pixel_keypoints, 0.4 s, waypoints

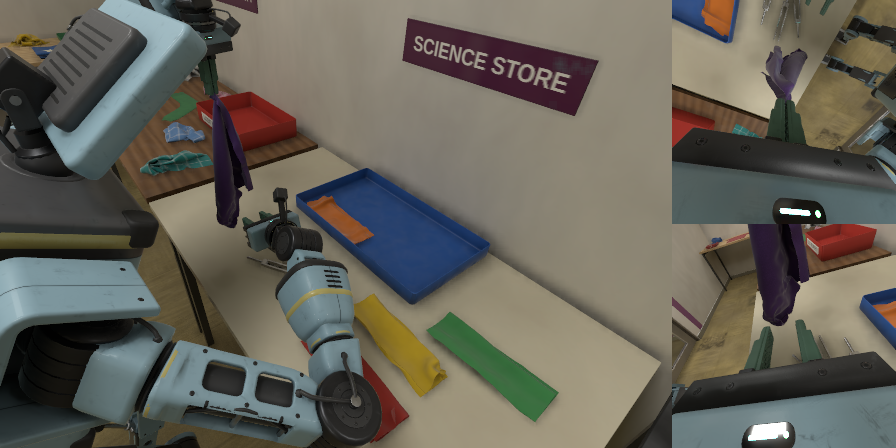R -189 -11 881, -57 -25 78, 81 -35 48, 32. L -277 -300 834, -2 79 62, -66 45 -60, 2. Base. Camera 714, 2 -79 -62

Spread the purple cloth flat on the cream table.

R442512500 L364207501371298505378295498 B500500500
